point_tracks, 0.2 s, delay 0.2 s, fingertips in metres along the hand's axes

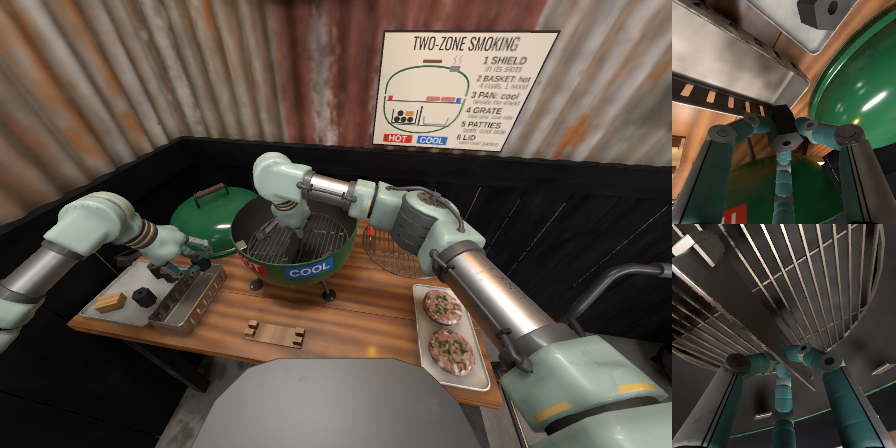R -107 11 639, 3 43 90, -38 -83 41, 0, tips 0 -6 145, 8 5 146, -5 2 145. L -373 95 605, 20 45 87, -80 -43 41, 29, tips 0 22 146, 20 -12 146, -20 -12 146. Base. Head 0 40. Camera 571, 0 -76 -65
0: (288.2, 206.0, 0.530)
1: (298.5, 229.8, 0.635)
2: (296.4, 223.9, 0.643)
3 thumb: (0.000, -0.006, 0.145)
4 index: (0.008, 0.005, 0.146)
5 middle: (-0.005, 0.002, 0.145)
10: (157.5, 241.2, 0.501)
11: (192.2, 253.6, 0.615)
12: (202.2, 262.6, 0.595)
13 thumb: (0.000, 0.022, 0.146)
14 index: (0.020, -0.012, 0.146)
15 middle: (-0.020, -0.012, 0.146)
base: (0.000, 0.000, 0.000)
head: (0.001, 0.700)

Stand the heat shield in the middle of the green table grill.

0: (288.6, 206.1, 0.531)
1: (298.9, 229.9, 0.635)
2: (296.7, 224.0, 0.643)
3 thumb: (0.000, -0.007, 0.146)
4 index: (0.010, 0.006, 0.146)
5 middle: (-0.006, 0.004, 0.145)
10: (163.7, 248.0, 0.518)
11: (198.0, 260.3, 0.629)
12: (204.7, 266.5, 0.615)
13 thumb: (0.000, -0.001, 0.134)
14 index: (-0.009, 0.005, 0.127)
15 middle: (0.008, 0.006, 0.128)
